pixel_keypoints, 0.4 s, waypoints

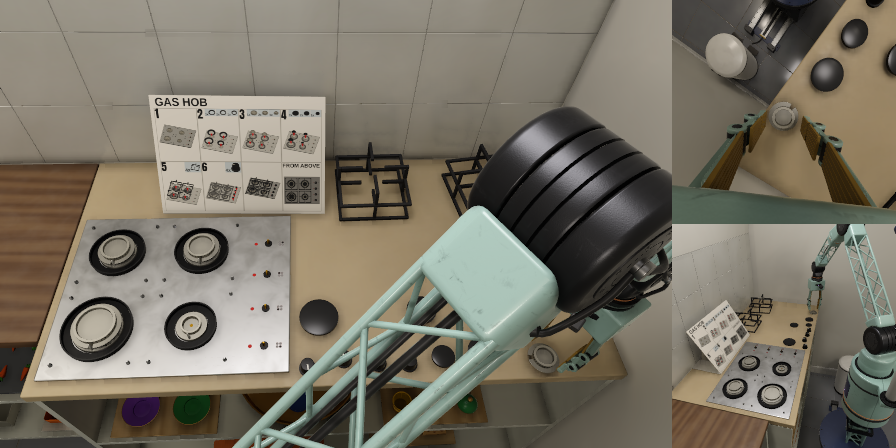R 449 253 1018, -5 61 79, -52 -69 50, 68. Camera 1005, 3 -61 -79

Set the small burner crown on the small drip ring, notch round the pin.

R735649519727713517696662517
